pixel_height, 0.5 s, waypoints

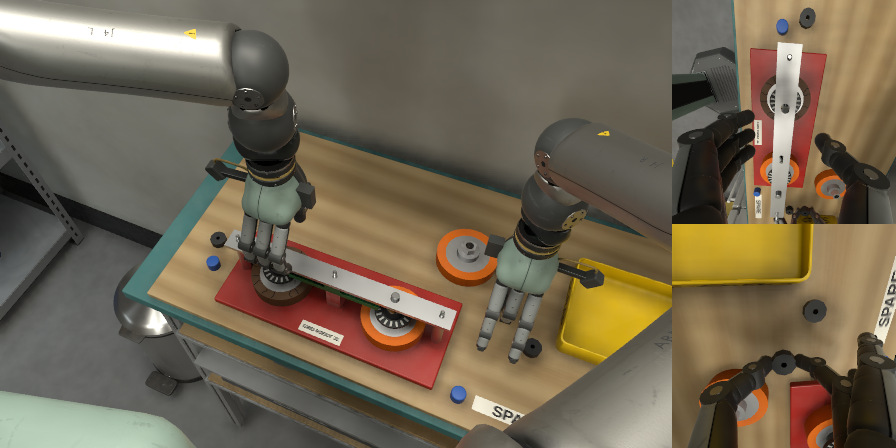R 234 779 403, -4 100 -7, -36 -7 -93, 22, tips 0 -21 145, 23 87 142, 0 18 147, -23 83 143. L -97 674 457, 0 100 -1, 42 1 91, 69, tips 0 45 145, 23 -42 147, 0 -41 147, -23 -41 147. Base. Camera 838, -3 82 58, 100 4 0

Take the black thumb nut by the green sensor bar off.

R508309031500506499485t500508497i500500500m500486495r500500500 L333260148500500500497t500497500i500502500m500500500r500500500 B500500500
